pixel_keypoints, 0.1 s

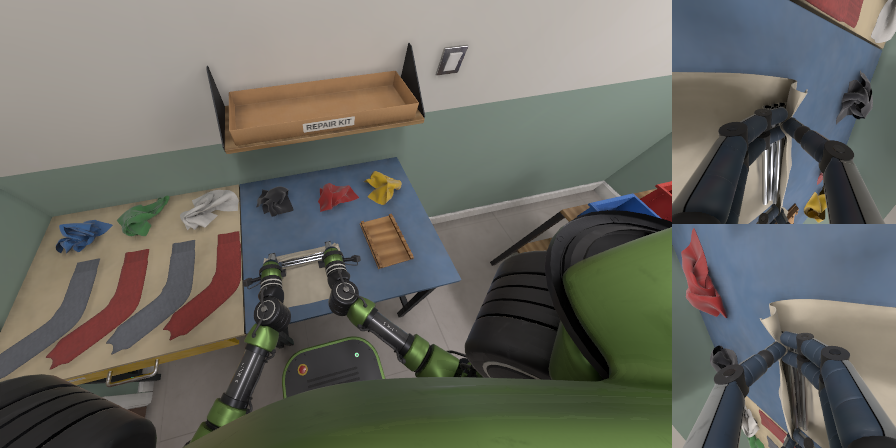R -26 101 855, -15 -12 98, 17 98 14, 0, tips 0 -7 146, 12 5 147, -12 4 147. L -207 138 832, -15 -12 98, -16 -98 -14, 0, tips 0 7 146, 12 -5 147, -12 -5 147. Base. Camera 1604, 0 -53 -85

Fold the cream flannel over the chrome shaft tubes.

R497560495491540495492548495t500518491i500486494m500487494 L435581495439557495440566495t500480490i500515493m500515493 B500500500
